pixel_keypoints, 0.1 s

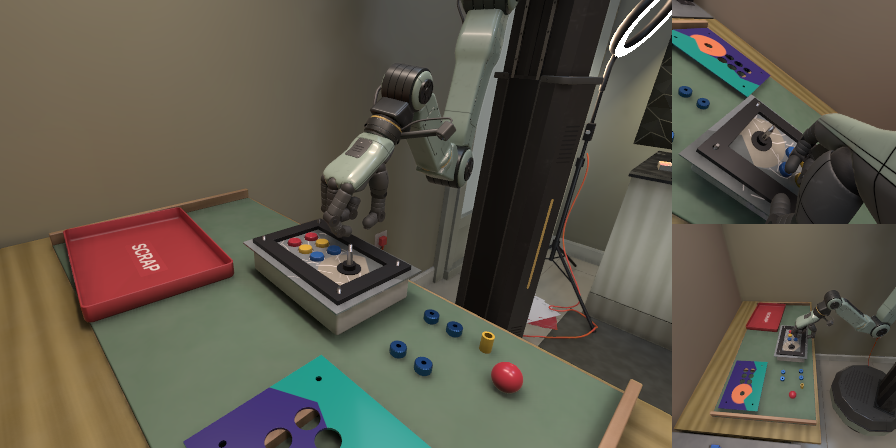R 34 15 644, -2 91 41, -76 25 -59, 16, tips 22 31 129, 23 81 130, 8 52 89, -13 49 80. Base. Camera 1166, 3 -91 -41

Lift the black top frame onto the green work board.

R522414503525511500512519505t500500500i499500500m500500500r500500499 B500500500
